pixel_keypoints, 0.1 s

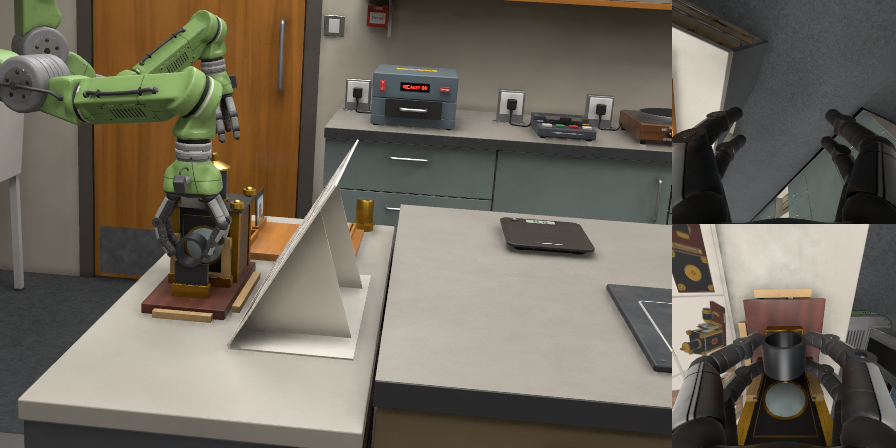R -240 38 1558, -5 97 24, -99 -7 8, 45, tips 19 -30 146, 18 30 146, -18 30 146, -18 -30 146. L -276 -229 2314, 13 94 31, -29 -26 92, 93, tips 18 54 147, 18 -54 146, -18 -54 147, -18 54 147. Base. Camera 543, 6 -97 -25

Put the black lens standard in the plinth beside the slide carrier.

R357433501371539501342536500t500511497i500481495m500481495r500518495 L380290500385356501393367498t500500500i500500500m500500500r500500500 B500500500
